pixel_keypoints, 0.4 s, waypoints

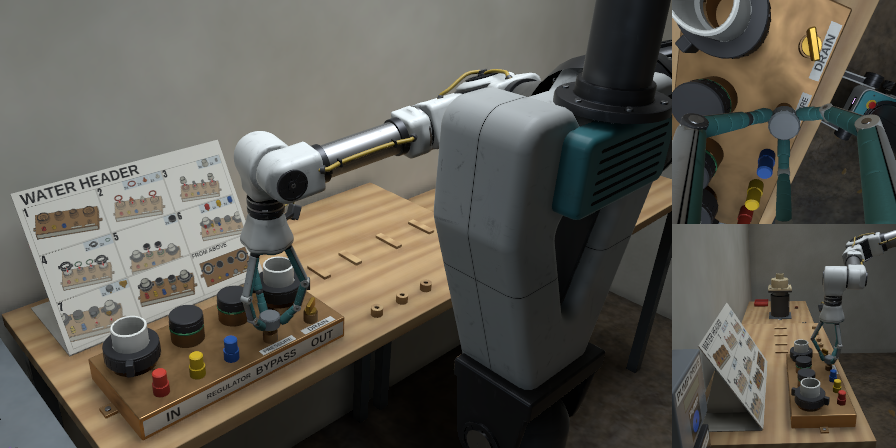R -114 161 1181, -2 89 47, 51 41 -76, 30, tips 0 -21 199, 19 11 199, -18 10 199. Base. Camera 787, 1 -88 -47

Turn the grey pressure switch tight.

R432548499440631495427645504t500516495i479488492m521488492 B500500500
